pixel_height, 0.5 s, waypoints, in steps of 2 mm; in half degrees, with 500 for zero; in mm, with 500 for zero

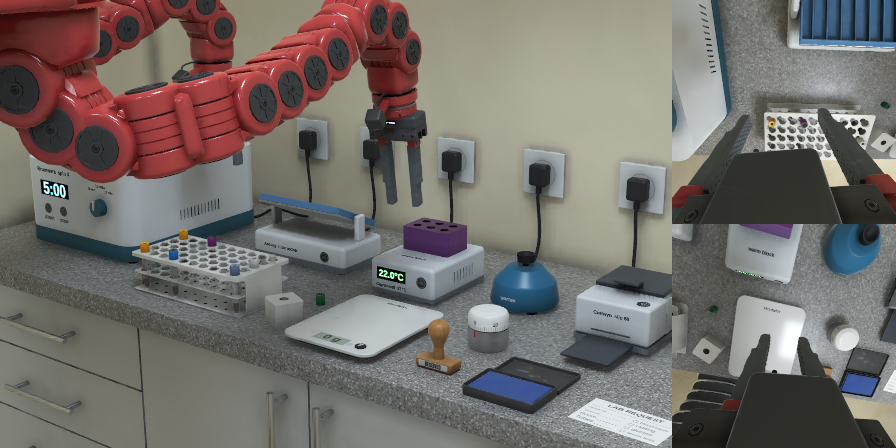R 100 450 1699, 10 99 9, 86 -4 -51, 32. L -223 446 1998, 1 100 0, 86 -1 -52, 80. Camera 1570, 0 28 96, 100 2 0

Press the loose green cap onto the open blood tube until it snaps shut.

R345208538509501498500 L213154562500499501500
